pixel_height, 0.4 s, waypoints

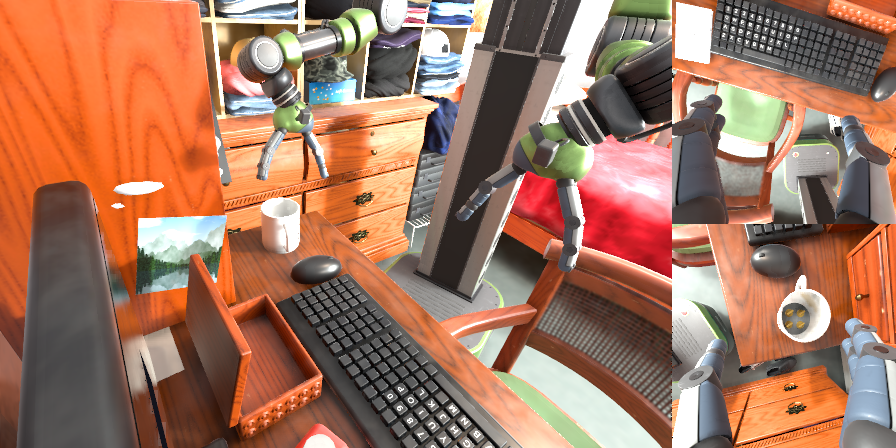R -69 347 716, 5 92 -38, -88 -13 -45, 126, tips 0 -75 146, 12 74 147, -12 74 147. L 268 269 405, -21 95 -22, -70 1 71, 126, tips 0 75 145, 12 -74 147, -12 -74 147. Camera 510, 4 56 83, 100 -7 0

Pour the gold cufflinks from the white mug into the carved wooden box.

R292176147470526490500 L521213287479497520500
